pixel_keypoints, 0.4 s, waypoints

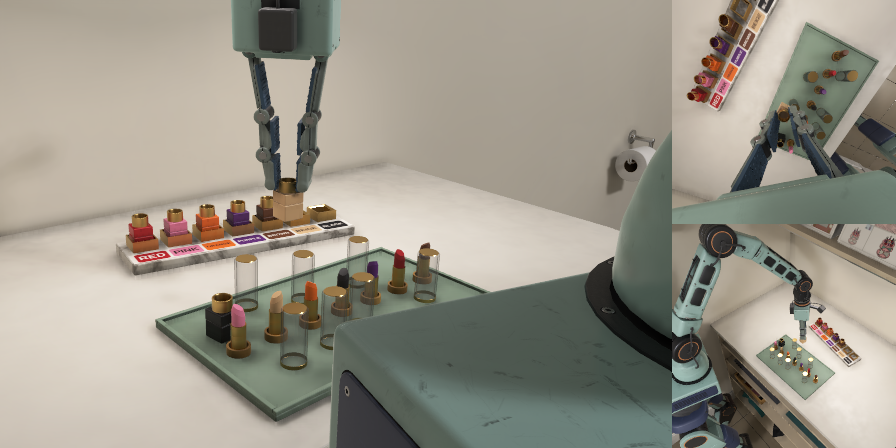R -50 -58 681, -2 91 40, 99 8 -12, 20. Camera 328, 4 -94 -34

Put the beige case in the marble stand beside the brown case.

R457260707444400696470404695
